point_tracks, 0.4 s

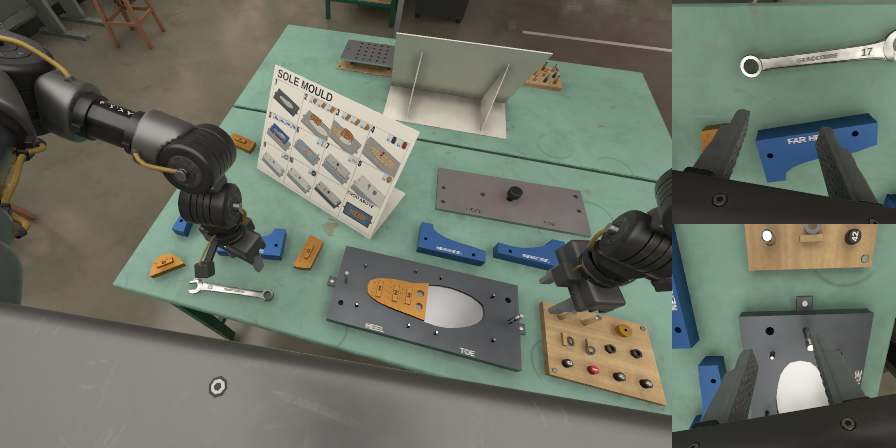R 418 136 585, 0 52 85, -6 85 -52, 48. L -195 76 655, 0 52 85, -88 -40 25, 58. Base. Head 9 59. Camera 1517, 0 -52 -85
0: (596.9, 268.8, 0.483)
1: (545.9, 276.7, 0.603)
2: (557.1, 311.1, 0.568)
10: (227.9, 230.3, 0.553)
11: (230.5, 250.3, 0.665)
12: (259.7, 266.0, 0.645)
base: (0.000, 0.000, 0.000)
head: (0.155, 1.021)

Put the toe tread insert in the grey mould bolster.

0: (596.9, 268.9, 0.483)
1: (545.9, 276.8, 0.603)
2: (557.1, 311.2, 0.567)
10: (171.0, 223.6, 0.574)
11: (178.7, 250.8, 0.678)
12: (213.4, 252.0, 0.676)
head: (0.154, 1.021)
